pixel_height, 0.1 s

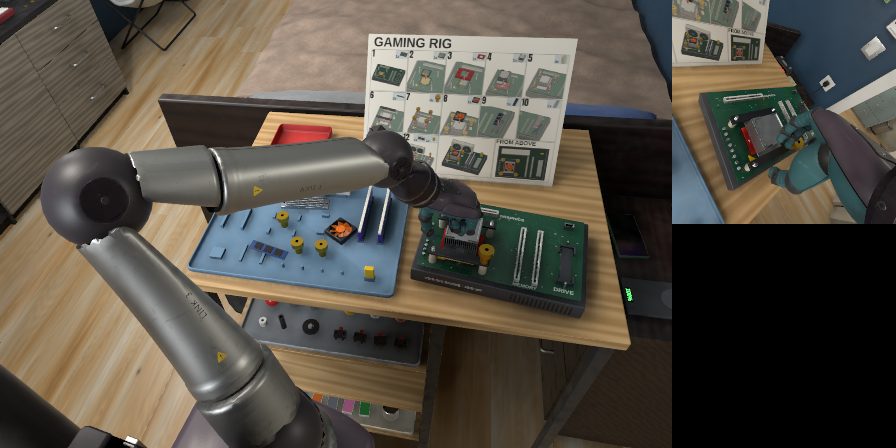R 134 636 560, 1 100 0, 95 -1 31, 35, tips 15 22 124, 24 72 125, 6 72 125, -10 40 66, -21 39 60. Base. Camera 774, -6 73 68, 100 8 0

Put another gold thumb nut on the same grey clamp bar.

R407225133500462501501t500500500i500500500m500500500r500500500l500500500 B500500500
